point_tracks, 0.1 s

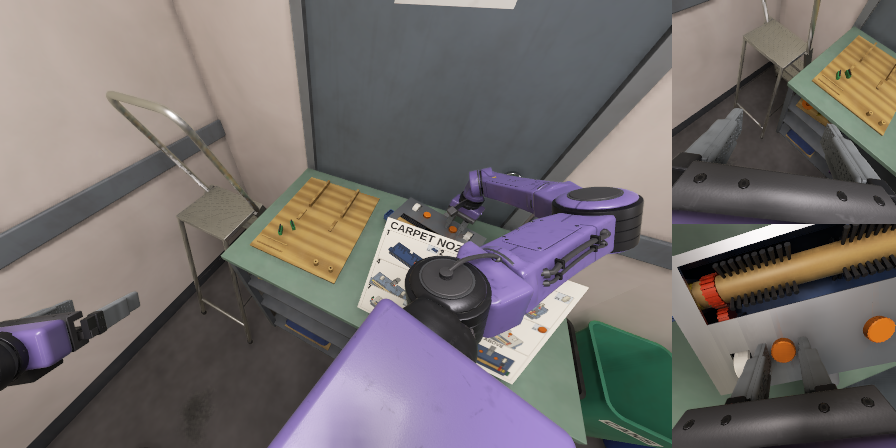R 437 13 828, 0 66 75, -67 -56 49, 35. L -406 141 382, -11 -11 99, 99 -11 10, 94. Base. Head -49 49. Camera 707, 0 -66 -75
0: (467.5, 202.9, 0.738)
1: (460.0, 230.7, 0.815)
2: (446.3, 222.3, 0.842)
10: (1.2, 353.9, 0.264)
11: (132.9, 300.7, 0.388)
12: (59.7, 310.3, 0.377)
base: (0.000, 0.000, 0.000)
head: (-0.850, 0.853)

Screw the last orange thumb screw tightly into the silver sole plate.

0: (467.4, 203.1, 0.738)
1: (460.5, 230.2, 0.818)
2: (445.6, 223.3, 0.840)
10: (1.2, 354.0, 0.264)
11: (132.9, 300.7, 0.388)
12: (59.7, 310.3, 0.377)
